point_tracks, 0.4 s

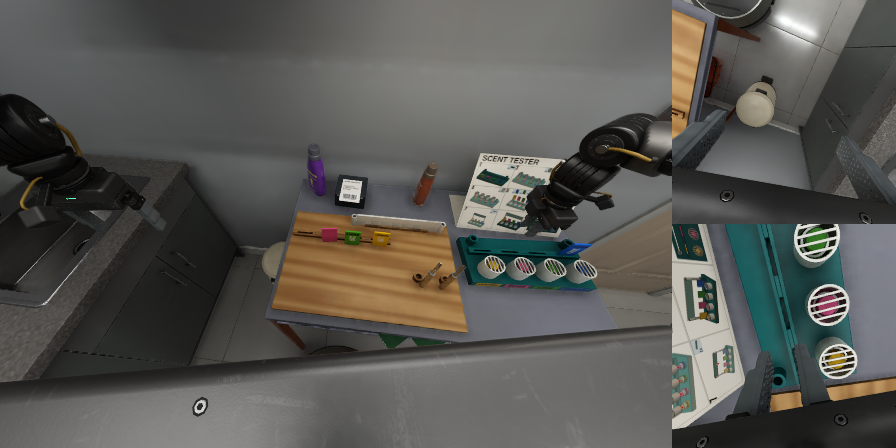R 553 12 642, 13 57 81, -7 82 -57, 23. L -421 1 456, 0 58 82, -100 2 -2, 110. Base. Camera 711, 0 -57 -82
0: (555.6, 199.7, 0.545)
1: (524.6, 221.0, 0.654)
2: (531.0, 233.5, 0.630)
10: (72.0, 180.5, 0.358)
11: (95.8, 224.3, 0.455)
12: (160.8, 222.7, 0.458)
base: (0.000, 0.000, 0.000)

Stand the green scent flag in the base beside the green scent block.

0: (512.6, 198.4, 0.552)
1: (486.5, 219.8, 0.663)
2: (491.1, 232.0, 0.638)
10: (71.9, 180.5, 0.358)
11: (95.8, 224.2, 0.455)
12: (160.7, 222.7, 0.458)
